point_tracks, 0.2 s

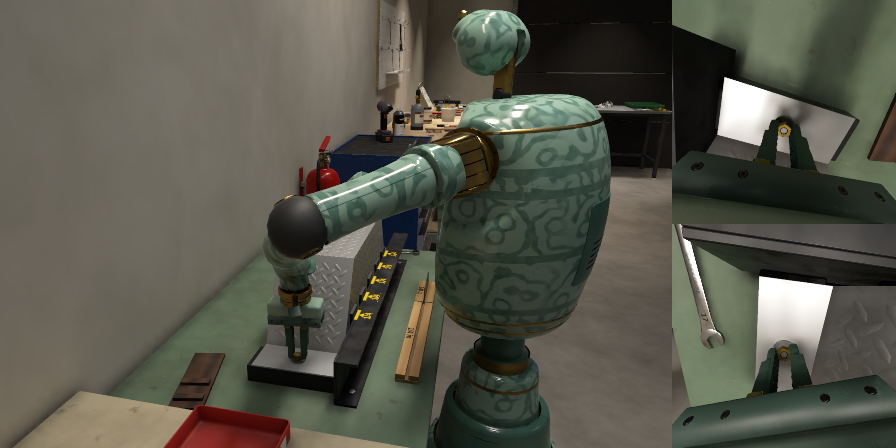R 80 79 1725, 2 95 31, 10 30 -95, 16. L -81 272 1125, 1 95 31, -99 -4 16, 16. Base. Camera 667, 0 -95 -31
0: (359.5, 211.9, 1.688)
1: (358.8, 245.2, 1.742)
2: (360.4, 249.0, 1.707)
10: (294.7, 299.7, 1.088)
11: (288.6, 350.2, 1.128)
12: (305.1, 351.5, 1.122)
base: (0.000, 0.000, 0.000)

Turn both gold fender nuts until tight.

0: (359.5, 211.7, 1.687)
1: (360.6, 245.9, 1.733)
2: (358.4, 247.9, 1.716)
10: (295.1, 299.6, 1.089)
11: (293.7, 349.0, 1.132)
12: (300.6, 352.1, 1.120)
